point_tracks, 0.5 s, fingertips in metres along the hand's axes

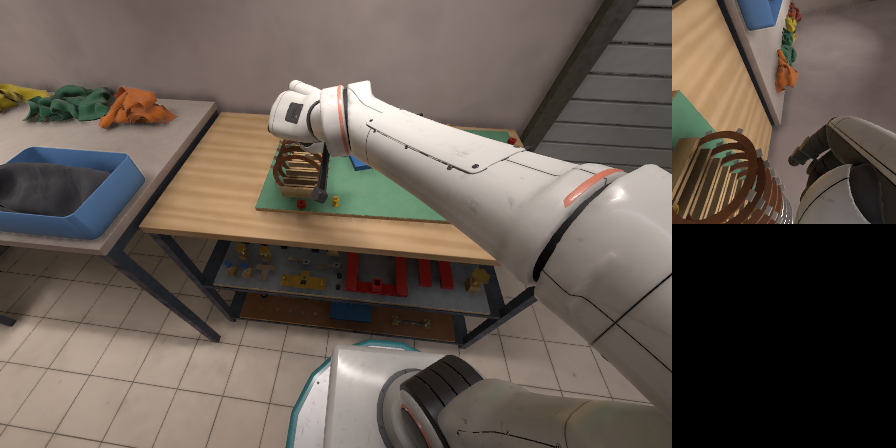R -60 -199 627, 20 -11 97, -90 -40 14, 100, tips 21 -16 175, 21 148 176, 9 62 105, -14 57 94, -30 55 84. Base. Head 5 52. Camera 1313, 0 -62 -78
0: (291.4, 125.5, 0.510)
1: (332.6, 147.5, 0.619)
2: (287.1, 129.1, 0.635)
3 thumb: (0.021, -0.016, 0.175)
4 index: (0.021, 0.148, 0.176)
5 middle: (0.009, 0.062, 0.105)
6 ring: (-0.014, 0.057, 0.094)
7 little: (-0.030, 0.055, 0.084)
base: (0.000, 0.000, 0.000)
head: (0.093, 0.900)

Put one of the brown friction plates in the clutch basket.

0: (279.3, 153.8, 0.501)
1: (319.4, 158.2, 0.615)
2: (268.4, 153.7, 0.621)
5 middle: (0.009, 0.061, 0.105)
